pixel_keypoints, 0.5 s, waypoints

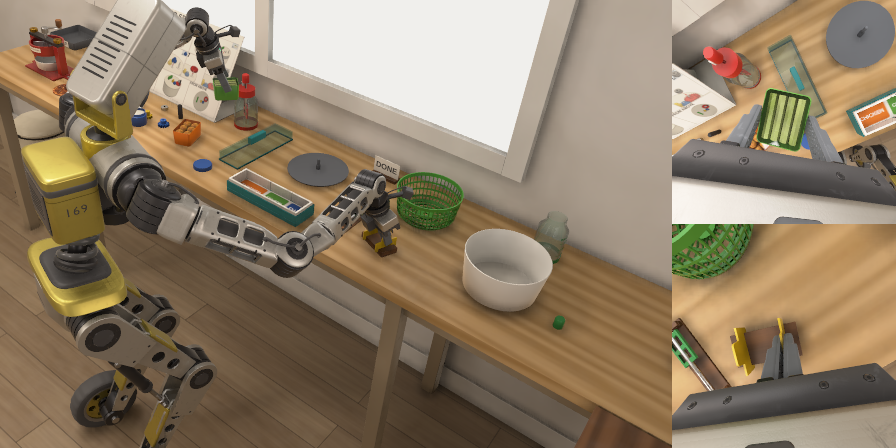R 132 40 1692, 24 65 72, 50 55 -67, 2. L -326 -423 1902, 23 59 78, 22 74 -63, 59. Base. Camera 1081, 8 -79 -60

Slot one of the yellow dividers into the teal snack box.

R539458488547502487549507490 L374237500391296501388274498 B500500500
